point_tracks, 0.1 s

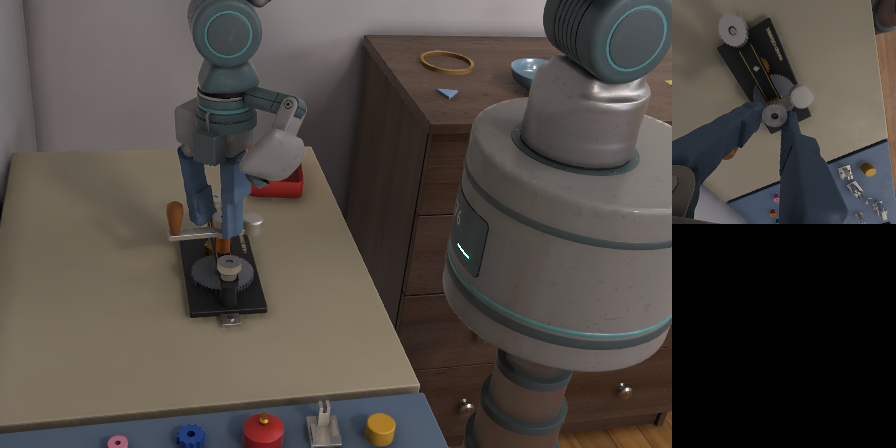R -131 0 1033, -4 87 49, 87 27 -40, 27. Base. Camera 652, 10 -85 -52
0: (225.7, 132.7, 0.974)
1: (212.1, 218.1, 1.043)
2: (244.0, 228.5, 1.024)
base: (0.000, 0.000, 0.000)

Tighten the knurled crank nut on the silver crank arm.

0: (224.1, 131.9, 0.974)
1: (214.1, 217.9, 1.042)
2: (239.5, 227.4, 1.024)
